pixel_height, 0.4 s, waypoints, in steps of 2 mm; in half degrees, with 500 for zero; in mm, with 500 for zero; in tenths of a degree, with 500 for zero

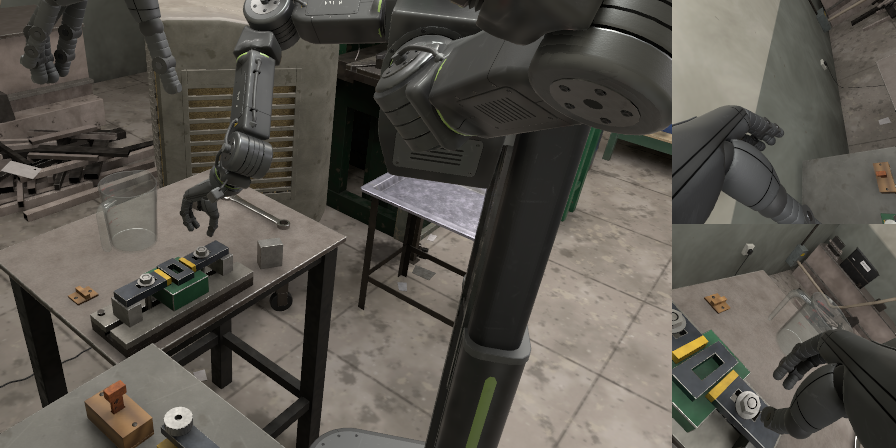R -205 622 965, 0 100 0, -87 0 50, 27, tips 13 20 104, 20 60 105, 5 59 105, -8 34 55, -18 33 50. L -170 168 485, 0 100 0, 99 0 -17, 81, tips 13 10 103, 18 -89 104, 3 -90 105, -11 -90 102, -24 -88 86. Base. Camera 1548, 4 52 85, 100 -8 0

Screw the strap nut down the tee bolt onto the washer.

R200234456500440500500t500499500i500499500m500500500r500500499l501500500 L113073690 B500500500
